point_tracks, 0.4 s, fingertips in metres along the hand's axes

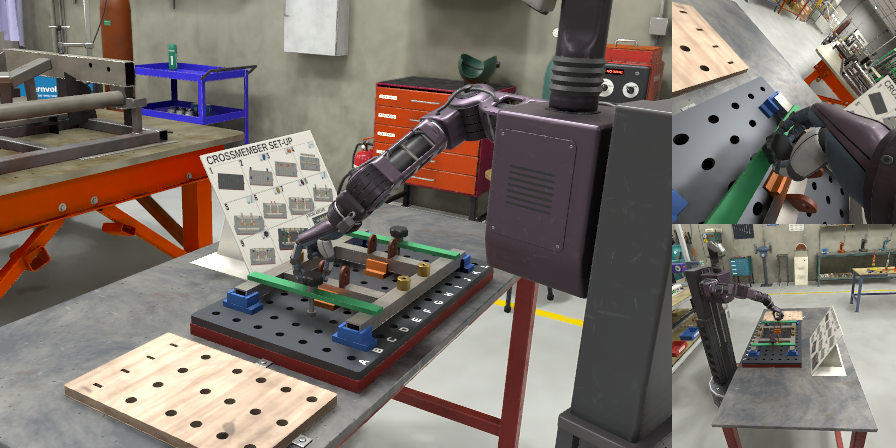R -42 94 1307, -3 95 30, -91 -15 39, 28, tips 5 20 103, 22 60 105, 4 61 105, -8 34 48, -18 34 44. Base. Camera 588, 3 -95 -31
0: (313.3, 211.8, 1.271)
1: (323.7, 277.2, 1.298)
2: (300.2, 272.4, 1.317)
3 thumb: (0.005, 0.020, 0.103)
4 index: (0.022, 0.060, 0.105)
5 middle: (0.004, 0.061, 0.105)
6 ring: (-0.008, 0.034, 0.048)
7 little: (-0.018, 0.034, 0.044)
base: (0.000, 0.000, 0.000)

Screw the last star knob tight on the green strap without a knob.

0: (313.5, 203.4, 1.266)
1: (330.2, 270.0, 1.290)
2: (294.7, 263.6, 1.315)
3 thumb: (0.008, 0.007, 0.104)
4 index: (0.022, 0.072, 0.105)
5 middle: (0.004, 0.073, 0.105)
6 ring: (-0.008, 0.034, 0.051)
7 little: (-0.018, 0.034, 0.045)
